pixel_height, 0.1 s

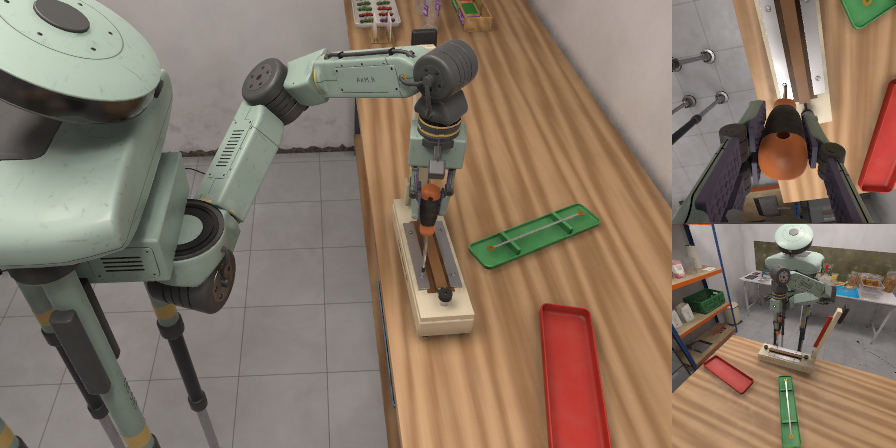R 149 647 748, 0 100 0, 99 0 -14, 31. Base. Camera 889, -1 68 73, 100 1 0

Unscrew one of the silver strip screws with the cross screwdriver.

R430202242500556501491 B500500500
